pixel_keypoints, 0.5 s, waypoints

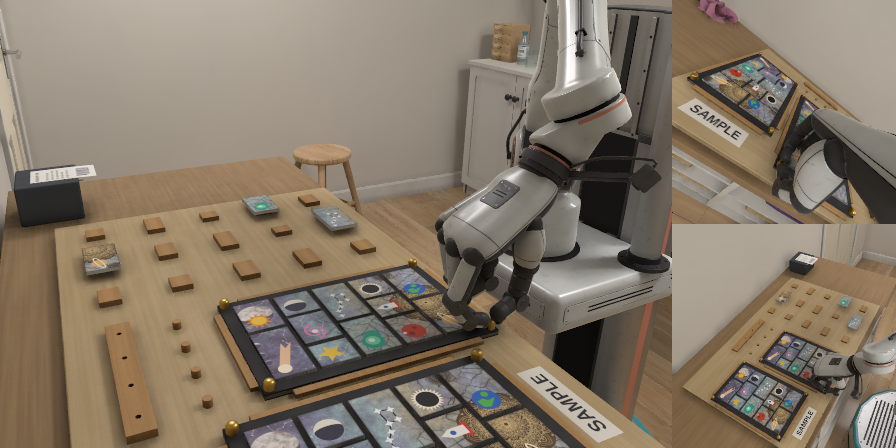R 189 125 771, 1 92 39, -91 17 -38, 0, tips 25 53 155, 27 80 157, 9 64 90, -14 61 80, -32 59 72. Base. Camera 442, 0 -92 -39

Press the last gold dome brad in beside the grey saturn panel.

R660517500657644500641650498t500496499i499504500m500500504r500499503l500499502 B500500500
